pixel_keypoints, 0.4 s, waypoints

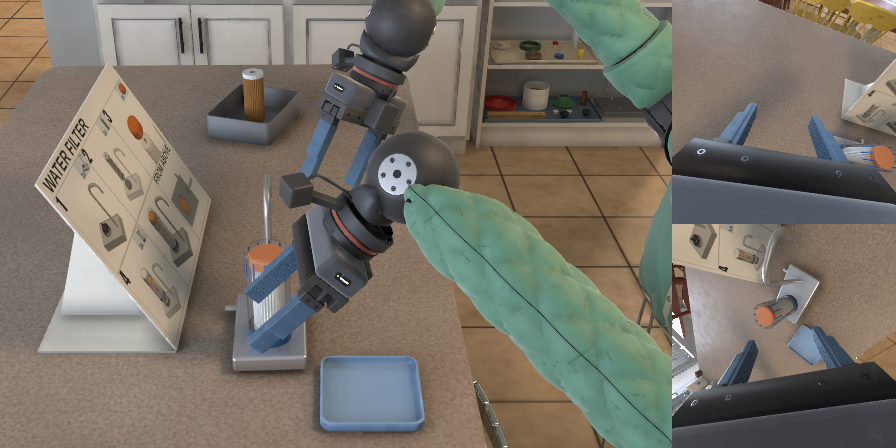R -4 -67 1140, -41 88 23, 64 10 76, 78. L -76 90 883, -71 64 30, -11 -52 85, 72. Camera 781, 1 -86 -52

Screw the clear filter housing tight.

done
